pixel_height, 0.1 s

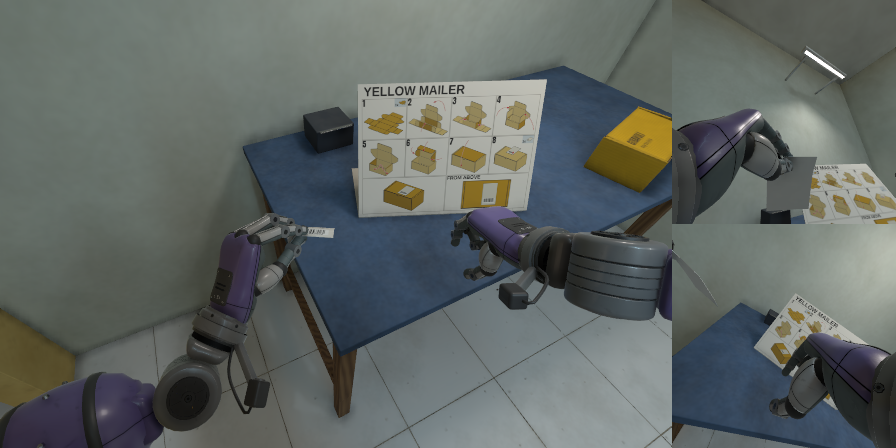R 201 420 312, -10 97 23, -20 -24 95, 25, tips 15 20 124, 15 74 126, 6 44 74, -10 41 66. L -53 350 295, 62 24 75, 18 88 -43, 0, tips 15 -42 124, 21 -52 125, 4 -51 125, -12 -46 120. Base. Head 0 48. Camera 590, 0 74 67, 100 0 0

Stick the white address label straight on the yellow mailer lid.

R462255170500500500501t500501500i500500500m500500499r500500500 L297234240500500500500t499491497i499507497m500505498r500500500 B496467526
